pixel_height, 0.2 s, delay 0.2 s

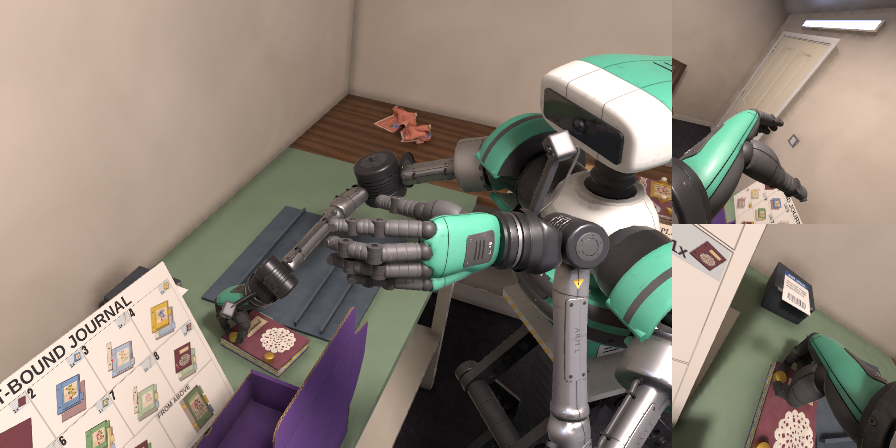R -153 937 972, 0 100 -1, -77 1 64, 7, tips 14 30 124, 16 60 125, 7 45 63, -10 42 56, -22 41 51. L 51 369 563, -89 11 44, 45 22 86, 96, tips 15 12 123, 21 -106 124, 4 -106 125, -13 -107 122, -28 -104 102. Base. Camera 979, 3 56 83, 100 -6 0

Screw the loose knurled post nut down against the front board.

R233333042501501499493t501501500i500499500m500500500r500500500l500500500 L363215610 B500500500
